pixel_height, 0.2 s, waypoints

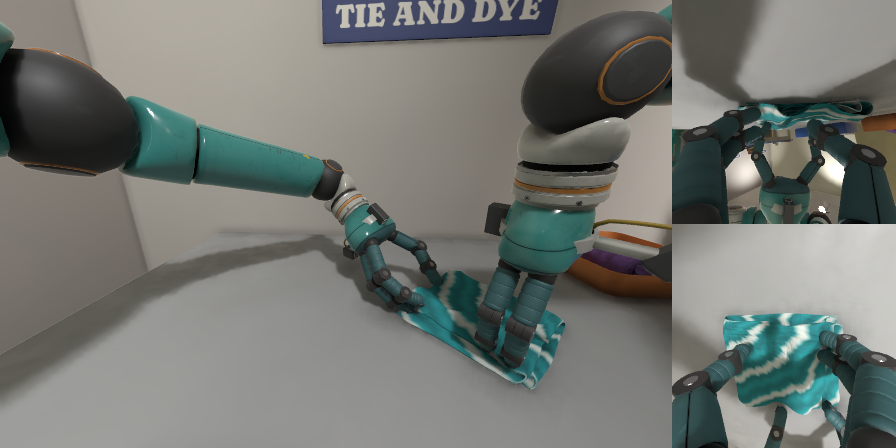R 206 180 211, 12 98 13, -78 17 -60, 75, tips 0 -47 145, 12 46 147, -12 46 147. L 122 180 280, 60 58 -54, 73 -13 67, 50, tips 0 34 145, 12 -33 147, -12 -33 146. Base. Head 6 17. Camera 208, 0 29 96, 100 0 0

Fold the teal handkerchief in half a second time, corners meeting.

R520322027500500499501t500500500i500500500m500501500 L420287027500500500501t500499500i500498500m500500500
